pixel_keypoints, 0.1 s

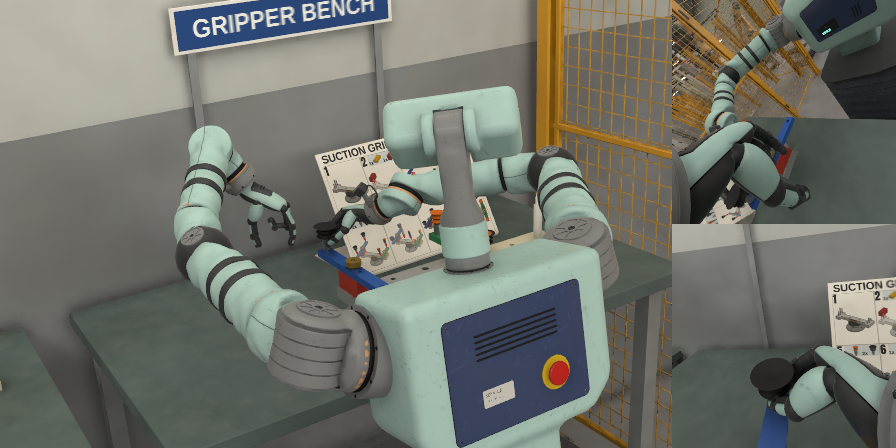R -16 32 1851, -68 73 7, -25 -31 92, 12, tips 12 26 104, 17 52 105, 3 50 105. L -114 31 1662, 7 93 35, -100 6 5, 31, tips 13 -9 104, 13 -70 105, 6 -37 62. Base. Camera 845, -7 -93 -36

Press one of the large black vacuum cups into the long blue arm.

R531460500493526503490521497t502519493i500489496m500493497 L432432500t501500500i500500500m500500500
